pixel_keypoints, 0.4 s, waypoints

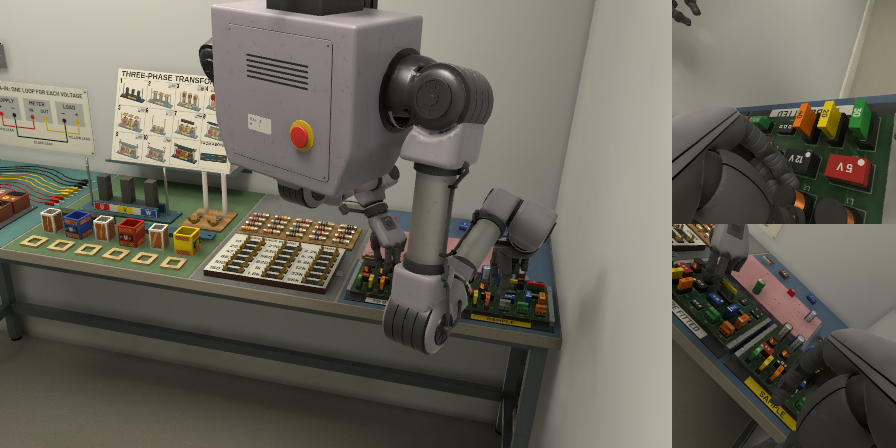R 347 129 1373, -3 90 43, 5 -43 90, 17, tips 15 24 124, 22 69 126, 5 43 74, -11 40 66, -27 38 59. L 125 114 1706, 0 90 43, -54 -37 76, 12, tips 15 -32 123, 22 -59 125, 5 -59 124, -12 -43 55, -28 -40 51. Base. Camera 844, 3 -91 -42

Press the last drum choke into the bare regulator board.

R670515498663598496660583500t500500500i500500500m500500500r500500500l500500500 L549502500544560497549565503t502477491i499512496m500512495r500501501l500501501 B500500500
